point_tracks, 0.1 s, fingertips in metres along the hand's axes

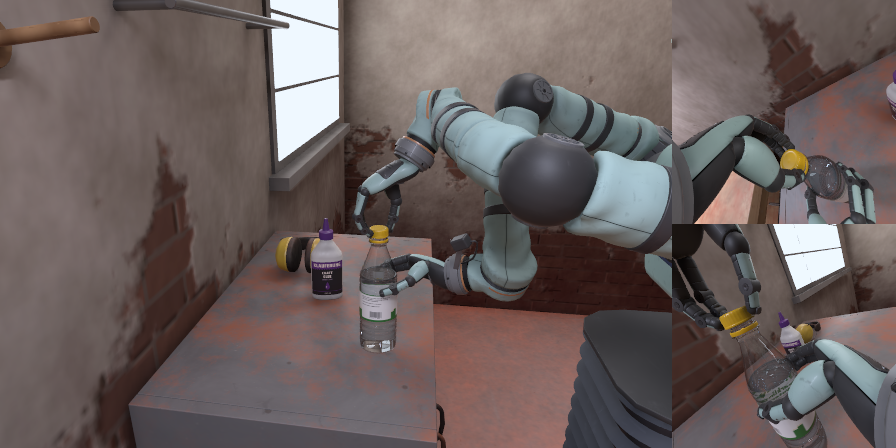R 76 99 802, -92 40 -3, -17 -32 93, 50, tips 13 7 105, 17 70 105, 3 70 105. L 68 6 768, 1 94 33, 93 -13 34, 25, tips 14 -19 105, 21 -56 106, 5 -57 105. Camera 1383, -1 -94 -33
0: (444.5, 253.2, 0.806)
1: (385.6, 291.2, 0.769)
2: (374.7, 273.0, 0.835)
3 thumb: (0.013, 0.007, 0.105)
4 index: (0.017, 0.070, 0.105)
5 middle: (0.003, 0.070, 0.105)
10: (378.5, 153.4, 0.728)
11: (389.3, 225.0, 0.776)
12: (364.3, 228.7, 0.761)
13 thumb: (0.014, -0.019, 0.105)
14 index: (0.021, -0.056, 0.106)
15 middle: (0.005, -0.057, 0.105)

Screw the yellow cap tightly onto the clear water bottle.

0: (444.1, 253.3, 0.806)
1: (384.0, 289.4, 0.776)
2: (375.4, 274.9, 0.828)
3 thumb: (0.014, 0.035, 0.100)
4 index: (0.018, 0.053, 0.102)
5 middle: (0.003, 0.060, 0.103)
10: (378.3, 154.3, 0.729)
11: (385.8, 227.3, 0.771)
12: (367.8, 228.0, 0.769)
13 thumb: (0.015, -0.032, 0.102)
14 index: (0.019, -0.049, 0.104)
15 middle: (0.005, -0.052, 0.104)
